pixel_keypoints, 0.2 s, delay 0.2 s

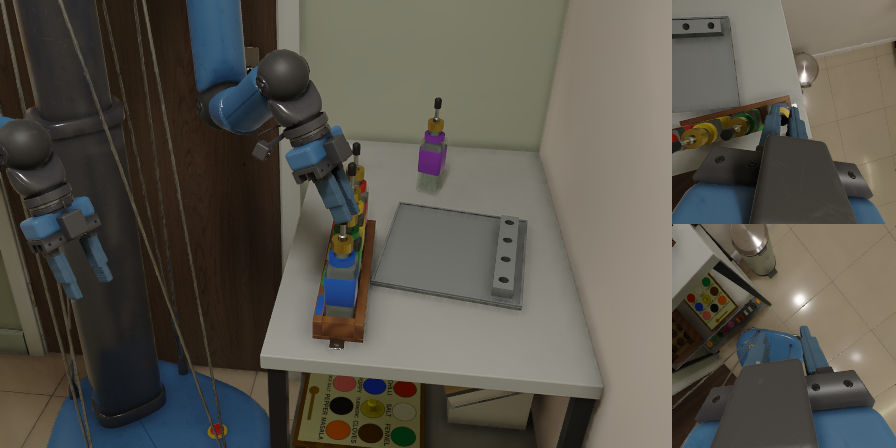R -376 89 1098, 32 91 28, -60 42 -68, 45. L 14 -19 1105, 41 87 27, -49 46 -74, 14. Base. Camera 807, 2 -84 -54

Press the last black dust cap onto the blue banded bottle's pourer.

R220478500 L476375500501491496516470505 B500500500
